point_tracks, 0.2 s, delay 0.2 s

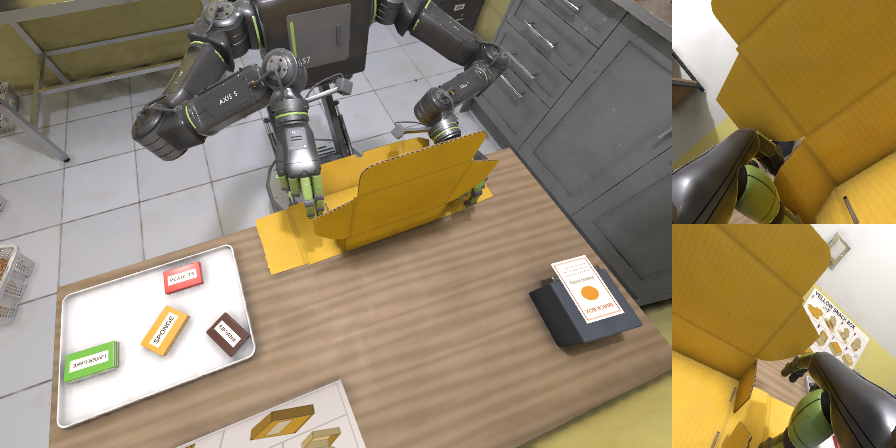R -48 -58 604, 4 68 73, 18 72 -67, 85, tips 15 -4 124, 24 96 126, 6 95 125, -10 40 67, -22 39 60. L 278 -51 678, 22 87 44, -30 -37 88, 40, tips 12 10 123, 18 -34 105, 4 -55 125, -10 -40 66, -21 -39 60. Base. Camera 1447, 1 -46 -89
0: (304.2, 141.1, 0.516)
1: (307.7, 177.8, 0.639)
2: (314.4, 212.2, 0.569)
3: (0.015, -0.004, 0.124)
4: (0.024, 0.096, 0.126)
5: (0.006, 0.095, 0.125)
6: (-0.010, 0.040, 0.067)
7: (-0.022, 0.039, 0.060)
10: (457.4, 147.5, 0.625)
11: (451.3, 196.3, 0.704)
12: (468.8, 204.5, 0.651)
13: (0.012, 0.010, 0.123)
14: (0.018, -0.034, 0.105)
15: (0.004, -0.055, 0.125)
16: (-0.010, -0.040, 0.066)
17: (-0.021, -0.039, 0.060)
base: (0.000, 0.000, 0.000)

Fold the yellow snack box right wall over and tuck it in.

0: (268.5, 150.9, 0.584)
1: (277.3, 195.6, 0.690)
2: (265.9, 218.2, 0.601)
3: (0.015, -0.002, 0.124)
4: (0.023, 0.096, 0.125)
5: (0.006, 0.096, 0.125)
6: (-0.010, 0.040, 0.066)
7: (-0.021, 0.040, 0.060)
10: (454.7, 153.7, 0.641)
11: (450.1, 201.2, 0.718)
12: (467.4, 209.0, 0.664)
13: (0.016, 0.012, 0.123)
14: (0.018, -0.032, 0.104)
16: (-0.010, -0.040, 0.067)
